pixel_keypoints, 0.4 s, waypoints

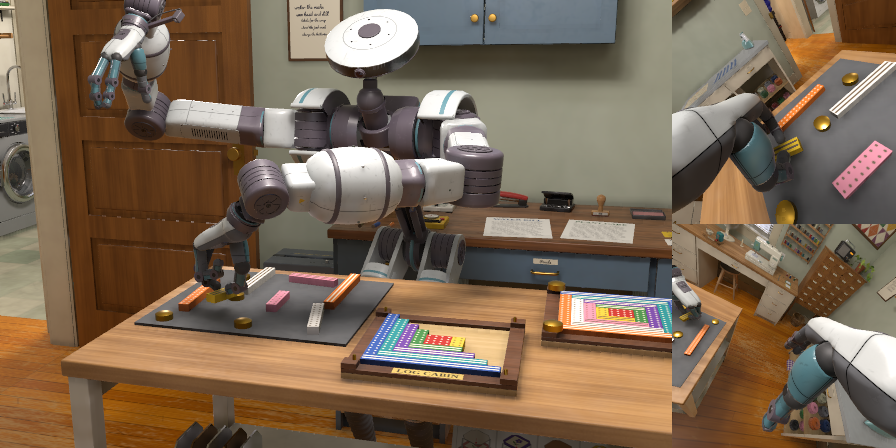R -488 -291 1830, 2 97 23, -46 21 -86, 119, tips 21 -14 152, 30 130 154, 6 130 155. L -224 133 1533, -2 97 24, 87 13 -48, 6, tips 24 -38 134, 27 -74 136, 9 -55 83. Base. Camera 1383, -1 -97 -23

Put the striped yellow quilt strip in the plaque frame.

R286233500t500500500 L414492477419584480410583475t502491496i501508496m500500497 B500500500
